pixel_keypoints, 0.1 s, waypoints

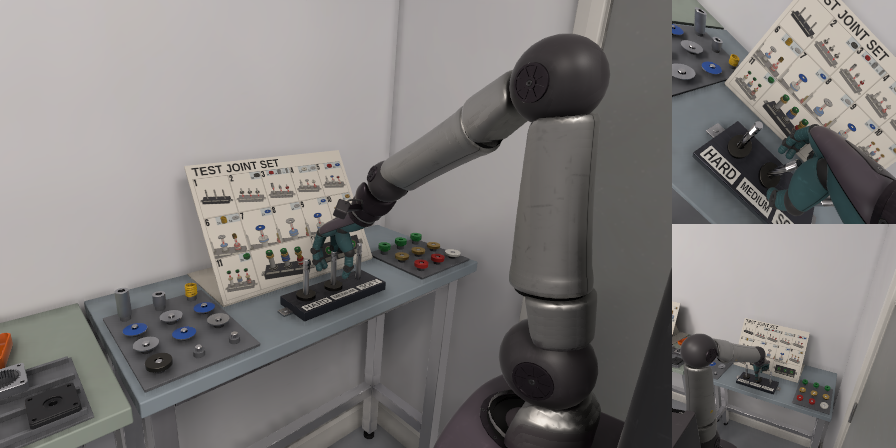R -5 95 910, -3 95 32, -76 -23 60, 50, tips 15 14 124, 24 79 125, 6 79 125, -10 41 66, -22 39 59. Base. Camera 428, 3 -95 -32

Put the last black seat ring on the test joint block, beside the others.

R489438452502531450474517457t500499500i500500500m500501500r500500500l500500500 B500500500
